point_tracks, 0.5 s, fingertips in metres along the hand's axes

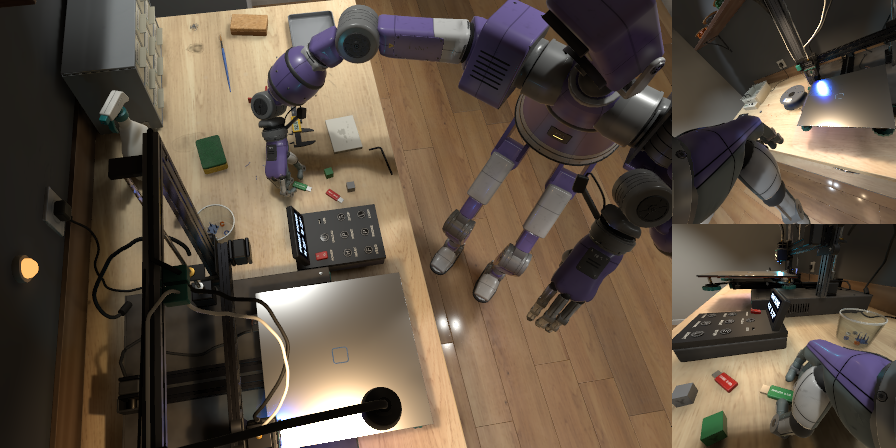R -97 -100 1353, 47 54 70, -35 84 -41, 16, tips 17 25 107, 17 69 107, 6 43 74, -10 40 66. L 370 115 892, -2 44 90, 58 -73 37, 96, tips 15 12 123, 21 -106 124, 4 -106 125, -13 -107 122. Camera 1179, 2 -44 -90
0: (272.5, 155.9, 1.269)
1: (300.5, 179.3, 1.361)
2: (295.3, 190.4, 1.346)
3 thumb: (0.017, 0.025, 0.107)
4 index: (0.017, 0.069, 0.107)
5 middle: (0.006, 0.043, 0.074)
6 ring: (-0.010, 0.040, 0.066)
10: (580.4, 264.2, 0.784)
11: (563.7, 264.4, 0.913)
12: (534.6, 316.3, 0.871)
13 thumb: (0.015, 0.012, 0.123)
14 index: (0.021, -0.106, 0.124)
15 middle: (0.004, -0.106, 0.125)
16 ring: (-0.013, -0.107, 0.122)

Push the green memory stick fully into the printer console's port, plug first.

0: (273.8, 157.8, 1.277)
1: (301.5, 181.4, 1.368)
2: (296.5, 191.9, 1.354)
3 thumb: (0.017, 0.027, 0.107)
4 index: (0.017, 0.066, 0.107)
5 middle: (0.006, 0.044, 0.074)
6 ring: (-0.010, 0.041, 0.066)
10: (580.7, 264.2, 0.784)
11: (563.9, 264.3, 0.913)
12: (534.8, 316.3, 0.871)
